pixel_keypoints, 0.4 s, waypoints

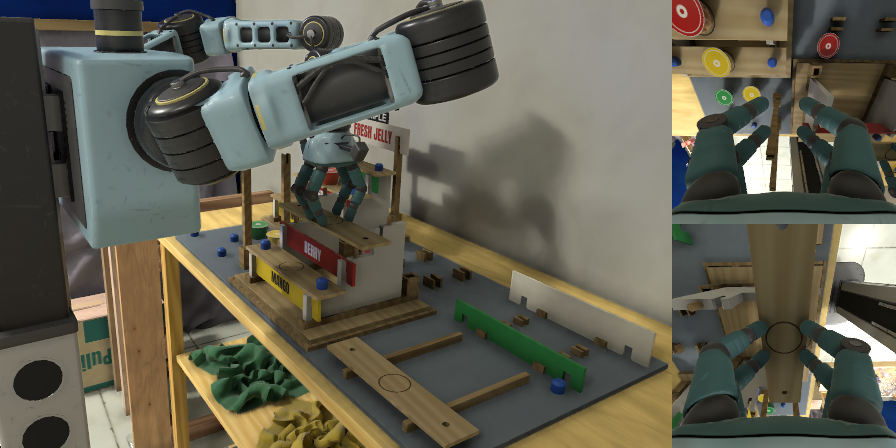R -10 -19 968, -2 96 30, -85 14 -52, 33, tips 19 -25 131, 19 25 132, -19 25 130, -19 -25 130. L -33 -149 1204, -3 95 31, 54 28 -80, 30, tips 19 23 131, 19 -23 131, -19 -23 131, -19 23 131. Base. Camera 477, 3 -95 -31

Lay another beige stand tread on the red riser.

R488382570497482564478487574t500521492i500469487m500474490r500525491 L484297501488391502477384499t500500500i500500500m500500500r500500500 B500499500
